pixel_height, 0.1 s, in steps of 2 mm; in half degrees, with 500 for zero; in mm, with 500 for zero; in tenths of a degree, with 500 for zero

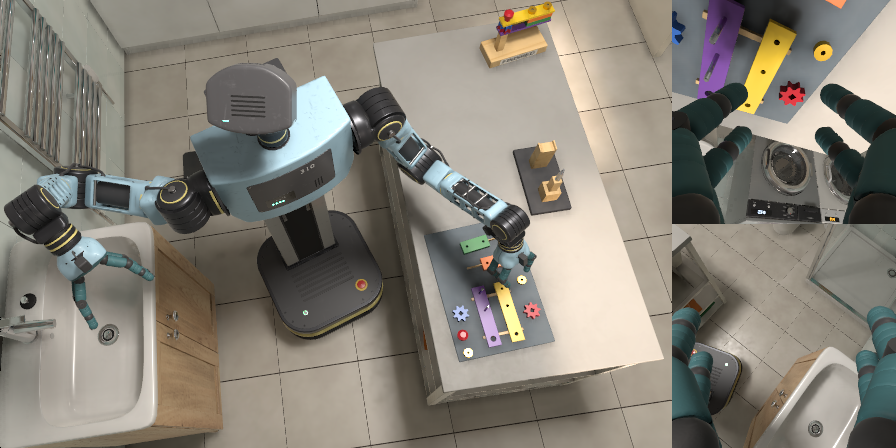R -495 1022 258, 44 73 -52, -69 -10 -72, 112, tips 19 -66 131, 19 66 131, -19 66 131, -19 -66 131. L 356 1444 411, 20 95 -25, 80 -1 60, 49, tips 18 33 131, 19 -33 131, -19 -33 131, -19 33 131. Base. Camera 2379, -7 93 36, 100 7 0

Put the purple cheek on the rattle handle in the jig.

R117295678 L502293453515525510501t500500500i500500500m500500500r500500500 B500500500
